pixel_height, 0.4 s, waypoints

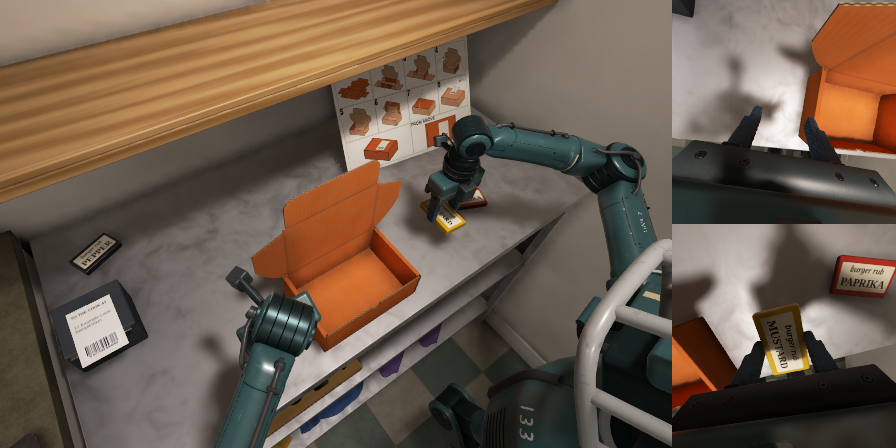R 265 658 559, 1 100 0, 86 -1 51, 55. L -76 616 267, -15 91 39, 84 -8 53, 60. Base. Camera 751, 3 79 62, 100 -4 0

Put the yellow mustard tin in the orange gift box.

R399240112500492500489 L275324135 B500500500
